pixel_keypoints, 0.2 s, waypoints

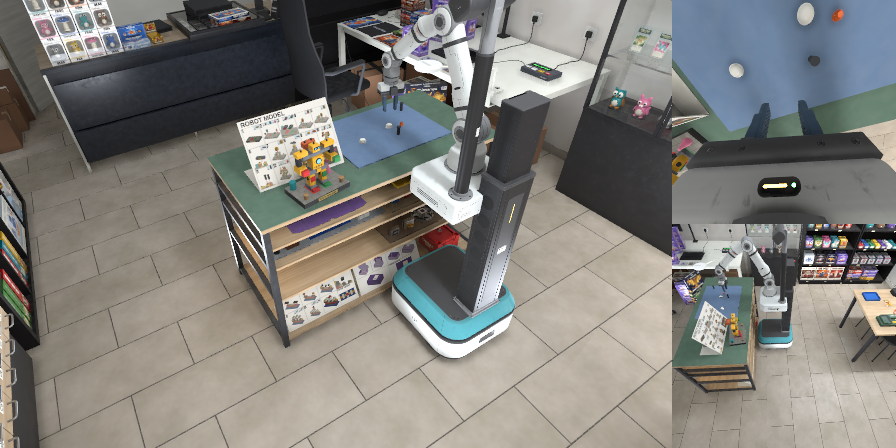R 249 -538 2042, 4 76 64, 96 -21 20, 40. Base. Camera 1120, -4 -76 -65

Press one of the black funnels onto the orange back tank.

R559293525553331524564327526 B500500500
